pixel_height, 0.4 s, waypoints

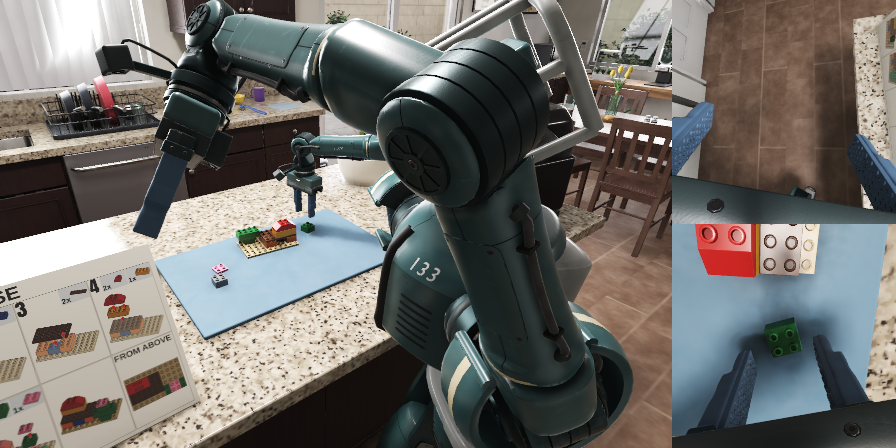R -91 562 1188, -1 100 -1, -73 0 69, 47. L -186 195 382, -31 78 -54, -40 41 82, 110. Base. Camera 646, 0 46 89, 100 -1 0

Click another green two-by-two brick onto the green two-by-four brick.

R307224032500495500500 L148221451 B500500500
